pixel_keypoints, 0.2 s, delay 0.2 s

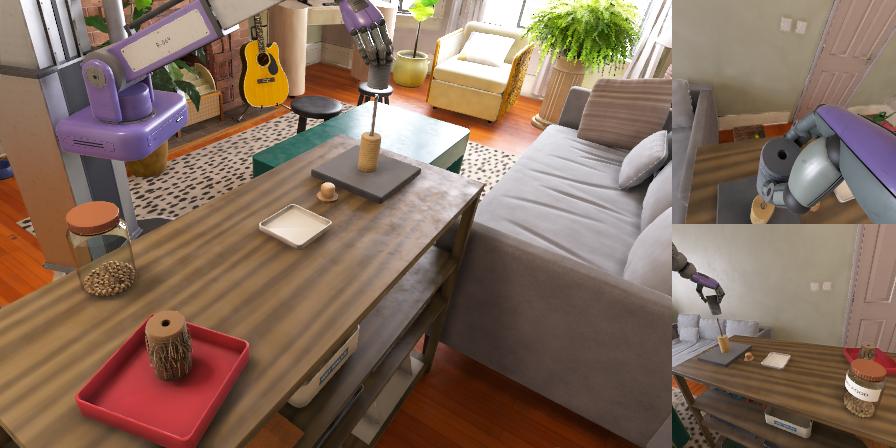R 102 -379 1042, 34 70 63, 32 55 -77, 44, tips 15 16 122, 21 74 123, 4 74 123, -13 69 120, -28 70 108. Base. Camera 568, 7 -83 -56

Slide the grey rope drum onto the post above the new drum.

R529171504540246499548255510t501518496i500489499m500493498r500501500l500501500
